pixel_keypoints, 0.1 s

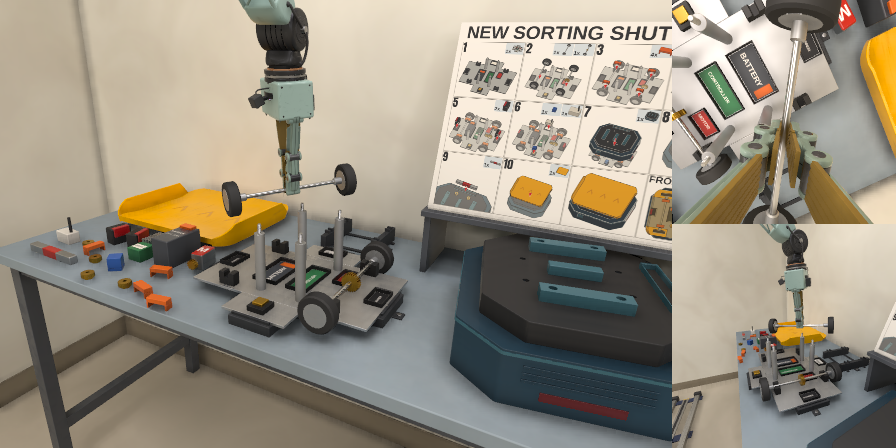R -107 -95 1098, 1 91 41, -45 -36 82, 9. Base. Camera 510, 3 -94 -34

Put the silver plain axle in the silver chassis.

R433380482437457482432454474 B500500500
